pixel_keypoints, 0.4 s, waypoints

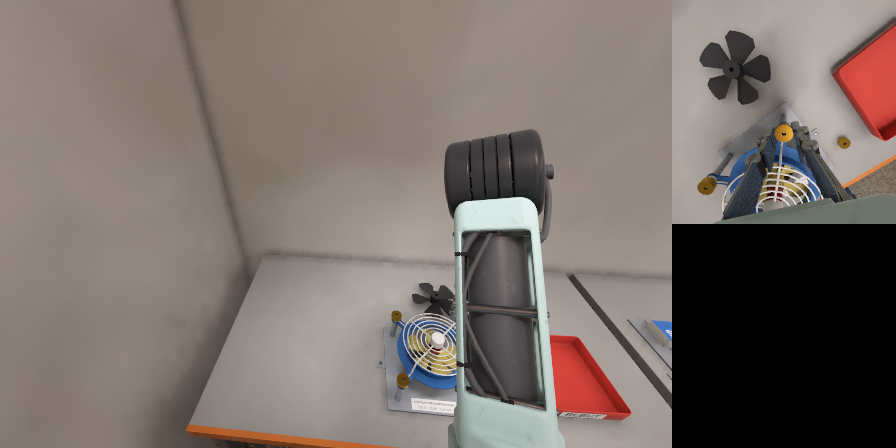R 348 257 763, 0 81 58, 89 26 -37, 28. Base. Camera 1574, 0 -81 -59

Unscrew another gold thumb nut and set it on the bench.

R637593500617633498631641502 B500500500
